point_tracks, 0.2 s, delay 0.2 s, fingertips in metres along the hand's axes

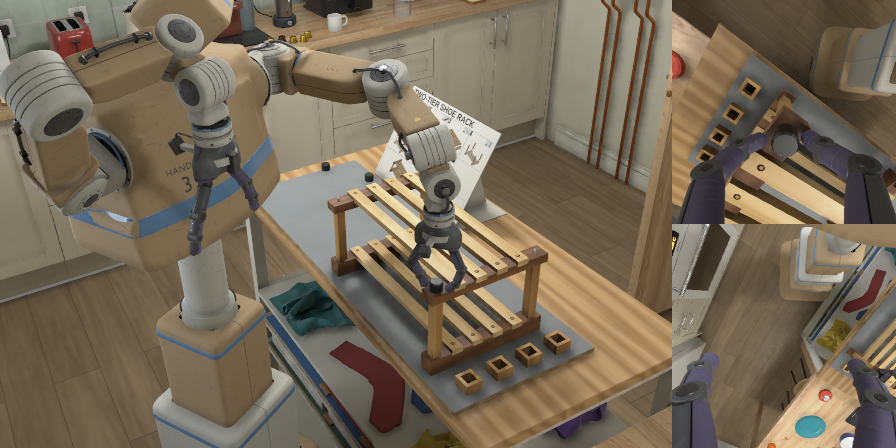R -176 -1 1218, 5 85 53, 53 -47 70, 126, tips 0 -74 146, 0 74 147. L 202 119 1531, 5 85 53, -92 -17 36, 34, tips 0 26 146, 0 -25 147. Base. Camera 1161, -5 -85 -53
0: (215.0, 155.4, 1.154)
1: (194.7, 244.9, 1.167)
2: (252.8, 201.8, 1.270)
3 thumb: (0.000, -0.074, 0.146)
4 index: (0.000, 0.074, 0.147)
10: (437.2, 231.8, 1.467)
11: (422.9, 279.4, 1.540)
12: (448.8, 284.7, 1.521)
13 thumb: (0.000, 0.026, 0.146)
14 index: (0.000, -0.025, 0.147)
base: (0.000, 0.000, 0.000)

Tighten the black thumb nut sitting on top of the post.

0: (215.1, 155.3, 1.154)
1: (194.8, 244.9, 1.167)
2: (252.9, 201.7, 1.270)
10: (436.9, 231.9, 1.469)
11: (425.0, 280.0, 1.540)
12: (445.9, 284.4, 1.524)
13 thumb: (0.000, 0.020, 0.146)
14 index: (0.000, -0.020, 0.147)
